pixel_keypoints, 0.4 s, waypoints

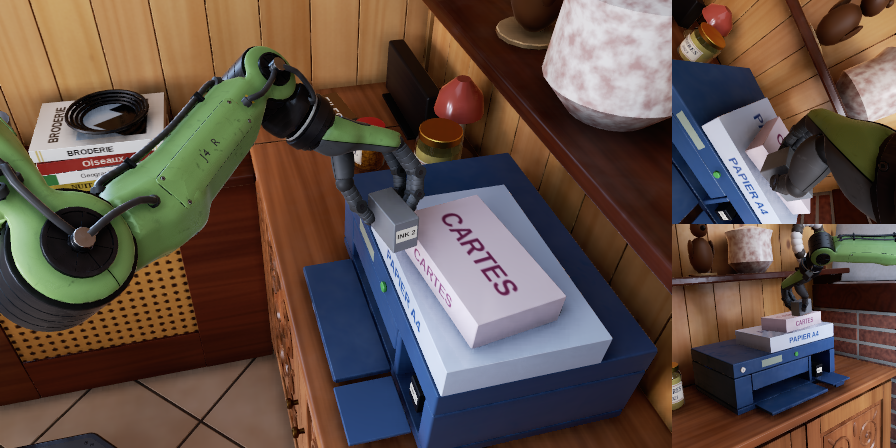R 61 -22 764, 31 88 37, 87 -42 26, 29, tips 15 23 124, 21 68 125, 4 68 125, -13 69 122. Camera 772, 1 -74 -67

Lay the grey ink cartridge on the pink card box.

R590328469597478473624465461t498517496i500491498m500495499r500497500
